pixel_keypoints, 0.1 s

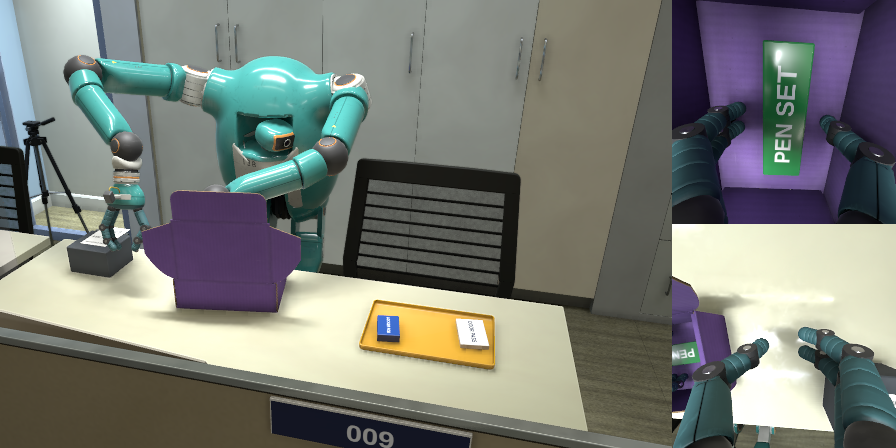R -506 50 1415, -4 100 7, -99 -5 14, 32, tips 0 -25 145, 12 24 147, -12 24 147. L -251 158 1455, 11 91 39, -4 40 -92, 83, tips 0 49 146, 12 -49 147, -12 -53 146. Base. Camera 762, 2 -91 -41

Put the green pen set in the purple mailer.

R291455500301530499279529500t500500500i500500500m500500500 L389530501394613497403579504t500502500i500498500m500485499 B500500500
